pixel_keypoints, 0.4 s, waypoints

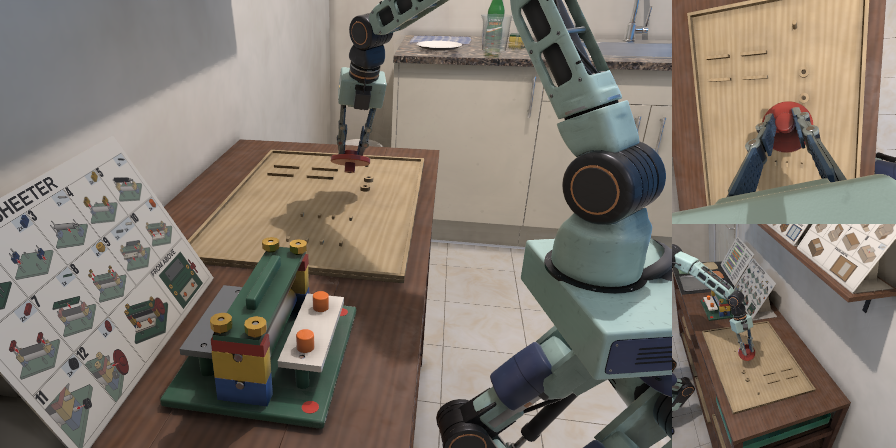R 36 -177 1333, -12 74 66, 99 8 9, 30. Base. Camera 548, -1 -90 -44

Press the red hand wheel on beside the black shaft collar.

R507320419491404392508408389 B500500500
